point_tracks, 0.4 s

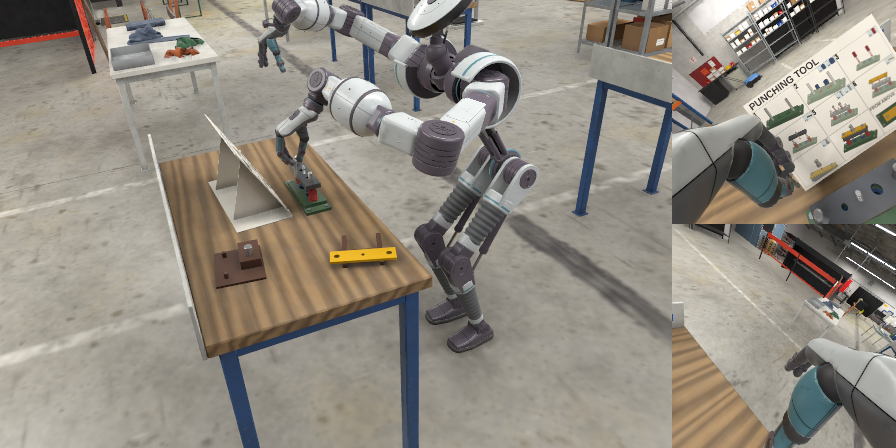R -255 -635 2163, 8 86 51, -64 -35 69, 119, tips 21 -14 152, 30 130 154, 6 130 155. L -132 -210 1713, 7 85 52, 93 -25 28, 7, tips 21 -43 153, 34 -69 155, 8 -71 154. Base. Camera 894, -8 -85 -52
0: (267.1, 33.7, 2.103)
1: (281.2, 67.3, 2.116)
2: (262.0, 62.2, 2.211)
3: (0.021, -0.014, 0.152)
4: (0.030, 0.130, 0.154)
5: (0.006, 0.130, 0.155)
10: (289.1, 121.0, 1.651)
11: (297.5, 156.1, 1.716)
12: (289.5, 157.9, 1.709)
13: (0.021, -0.043, 0.153)
14: (0.034, -0.069, 0.155)
15: (0.008, -0.071, 0.154)
base: (0.000, 0.000, 0.000)

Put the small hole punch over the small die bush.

0: (267.0, 33.8, 2.103)
1: (281.2, 67.3, 2.116)
2: (261.9, 62.3, 2.212)
10: (293.1, 109.2, 1.693)
11: (300.4, 144.0, 1.758)
12: (294.6, 145.3, 1.753)
13: (0.023, -0.055, 0.149)
14: (0.032, -0.062, 0.153)
15: (0.008, -0.066, 0.152)
